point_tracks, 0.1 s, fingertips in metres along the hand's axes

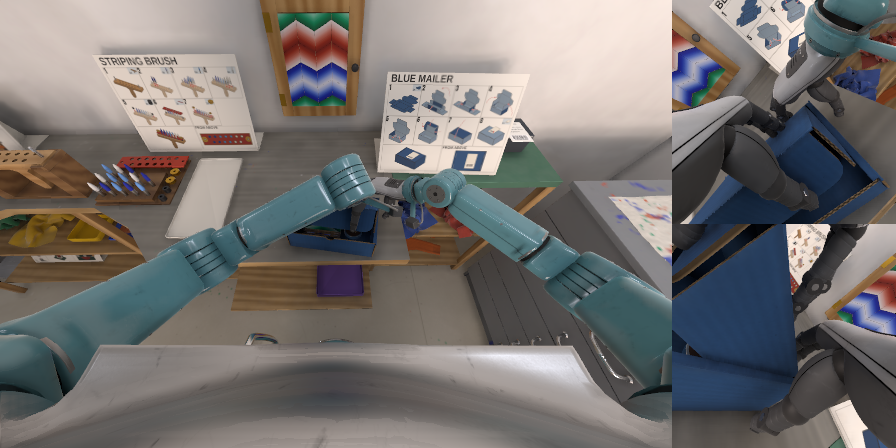R 109 -57 661, -17 40 90, -74 -65 16, 80, tips 15 -1 125, 21 94 126, 4 94 125. L 49 -33 564, -1 58 82, -16 80 -57, 88, tips 15 2 125, 21 -101 126, 4 -102 126. Base. Head 0 57. Camera 582, 0 -54 -84
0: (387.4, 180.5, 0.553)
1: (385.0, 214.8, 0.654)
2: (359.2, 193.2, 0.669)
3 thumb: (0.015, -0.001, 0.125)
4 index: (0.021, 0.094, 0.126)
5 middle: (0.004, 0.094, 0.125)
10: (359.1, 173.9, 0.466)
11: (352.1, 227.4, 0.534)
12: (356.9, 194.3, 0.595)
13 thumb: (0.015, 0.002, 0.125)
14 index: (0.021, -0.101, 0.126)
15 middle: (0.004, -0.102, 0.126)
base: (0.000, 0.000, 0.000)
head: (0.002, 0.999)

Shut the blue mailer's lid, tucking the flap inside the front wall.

0: (387.3, 180.8, 0.553)
1: (384.9, 215.0, 0.654)
2: (359.1, 193.5, 0.669)
4 index: (0.023, 0.093, 0.125)
10: (358.9, 175.6, 0.471)
11: (351.9, 226.7, 0.539)
12: (356.2, 198.7, 0.595)
13 thumb: (0.015, -0.003, 0.125)
14 index: (0.021, -0.100, 0.126)
15 middle: (0.004, -0.101, 0.126)
head: (0.003, 0.998)
